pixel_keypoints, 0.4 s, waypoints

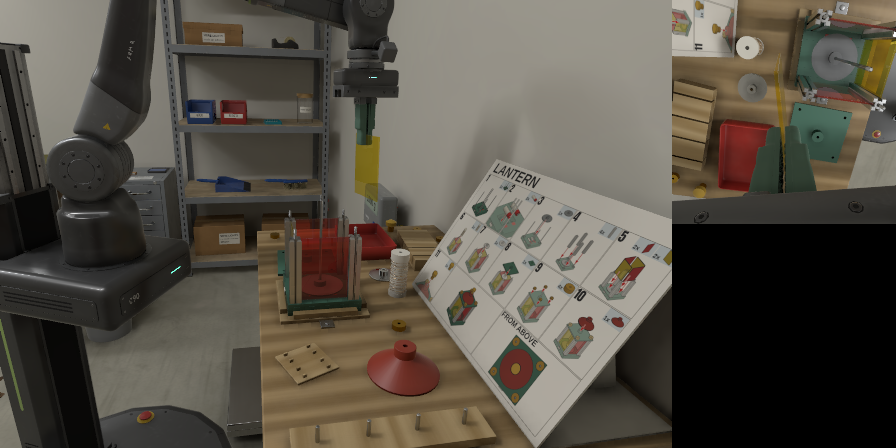R 53 -160 799, -1 96 29, -91 11 -39, 2. Base. Camera 406, 3 -95 -32

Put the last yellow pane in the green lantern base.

R514279449517386446508386453 B500500500
